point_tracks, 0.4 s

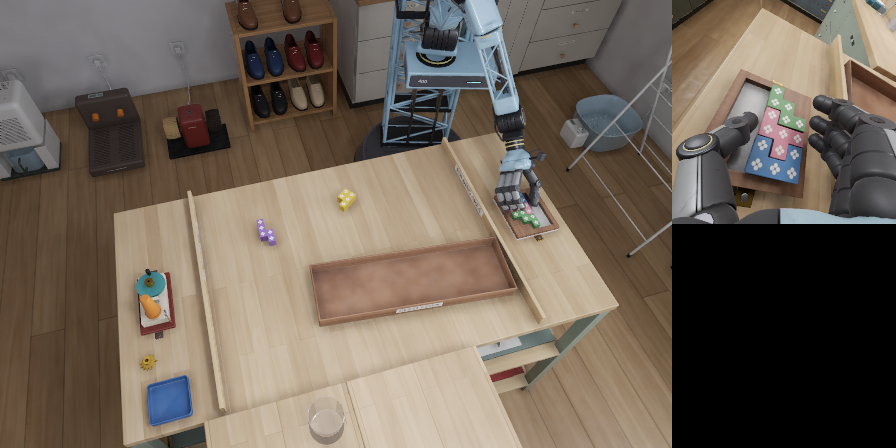R 621 -72 1684, 17 99 2, -86 16 -49, 70, tips 0 -48 176, 30 46 178, 0 46 178, -30 49 178. Base. Camera 2241, 0 -57 -82
0: (517.2, 165.5, 1.682)
1: (532.0, 199.5, 1.706)
2: (513.7, 203.2, 1.662)
3: (0.000, -0.048, 0.176)
4: (0.030, 0.046, 0.178)
5: (0.000, 0.046, 0.178)
6: (-0.030, 0.049, 0.178)
base: (0.000, 0.000, 0.000)

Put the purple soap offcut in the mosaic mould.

0: (500.7, 157.3, 1.640)
1: (513.6, 194.0, 1.660)
2: (492.0, 195.1, 1.622)
6: (-0.030, 0.046, 0.178)
